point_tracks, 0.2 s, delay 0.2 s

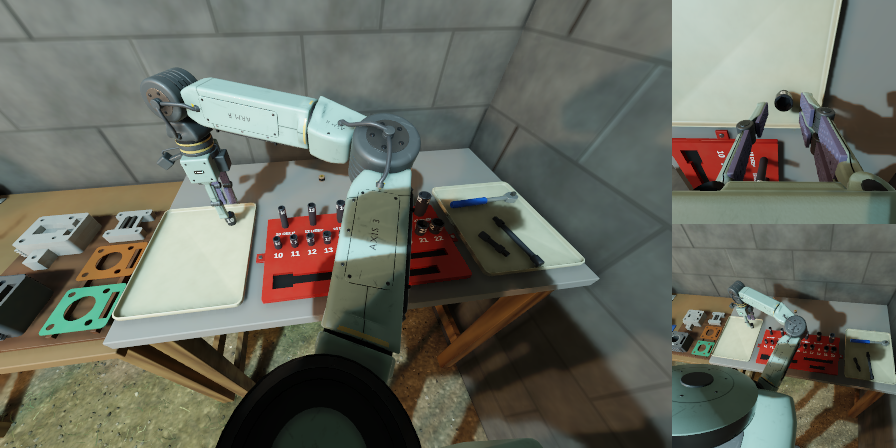R -271 -47 582, 0 69 72, -14 -72 68, 41. Base. Camera 459, 0 -69 -73
0: (203.4, 159.8, 0.495)
1: (220.9, 212.0, 0.561)
2: (225.4, 195.4, 0.603)
base: (0.000, 0.000, 0.000)

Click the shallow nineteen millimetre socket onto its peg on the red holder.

0: (204.3, 161.3, 0.497)
1: (221.5, 213.0, 0.564)
2: (225.9, 196.3, 0.605)
